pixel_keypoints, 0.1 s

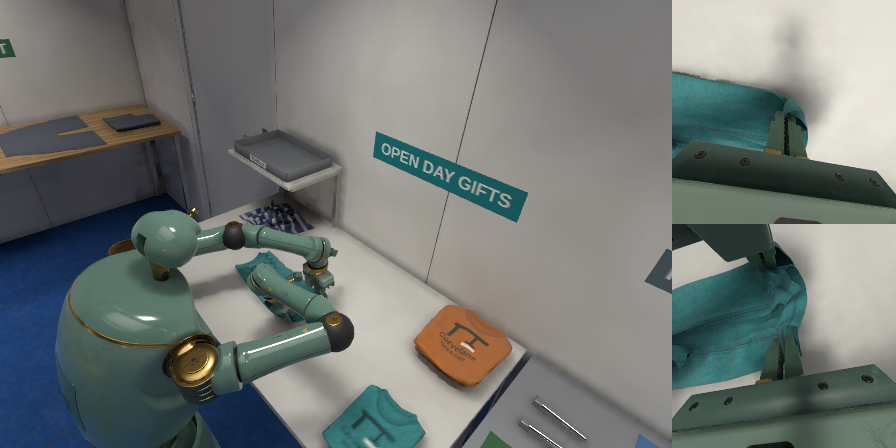R -144 281 1260, 30 59 75, 64 46 -61, 5. L -56 242 1325, 2 79 61, 65 45 -61, 3. Base. Camera 997, 5 -82 -56

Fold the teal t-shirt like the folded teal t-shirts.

R435588504450613500452616505 L476552504480592504478590499 B500500500
